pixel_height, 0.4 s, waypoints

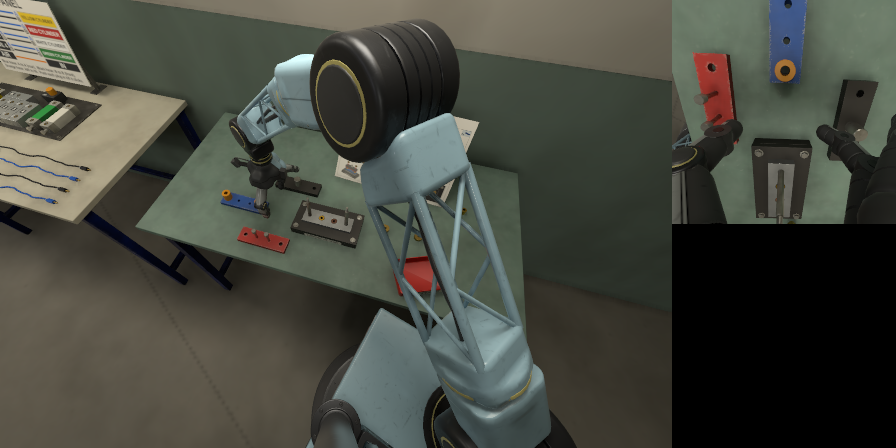R -204 724 535, -1 100 0, 30 0 95, 94, tips 0 -65 176, 30 125 157, 0 53 178, -30 124 157. Camera 821, 0 86 51, 100 0 0

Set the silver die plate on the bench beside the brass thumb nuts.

R289200096500500500476t500514500i500499500m500488492r500500500
